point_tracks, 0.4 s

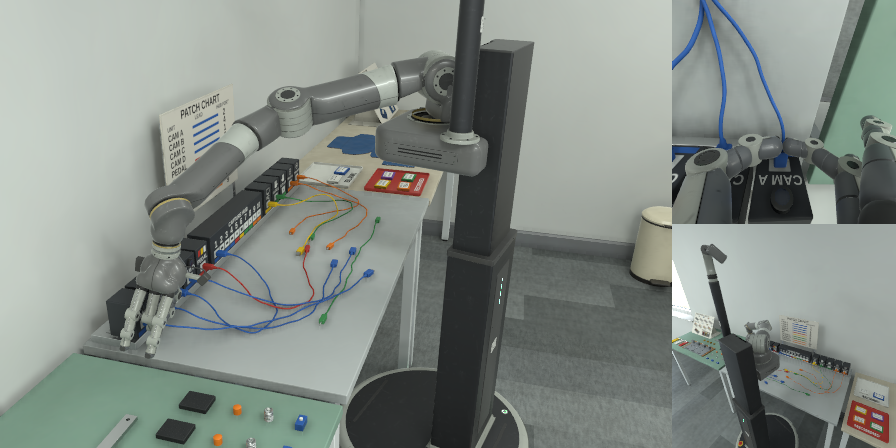R -395 226 1408, -17 92 34, -19 31 -93, 0, tips 0 -14 158, 30 106 172, 0 9 160, -30 97 175. Base. Camera 820, 1 -92 -40
0: (162.7, 275.9, 1.367)
1: (160.6, 321.8, 1.417)
2: (156.5, 325.9, 1.398)
3: (0.000, -0.014, 0.158)
4: (0.030, 0.106, 0.172)
5: (0.000, 0.009, 0.160)
6: (-0.030, 0.097, 0.175)
base: (0.000, 0.000, 0.000)

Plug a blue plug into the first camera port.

0: (163.3, 274.5, 1.366)
1: (162.8, 318.7, 1.425)
2: (155.3, 326.4, 1.389)
3: (0.000, -0.022, 0.158)
4: (0.030, 0.125, 0.157)
5: (0.000, 0.019, 0.160)
6: (-0.030, 0.125, 0.157)
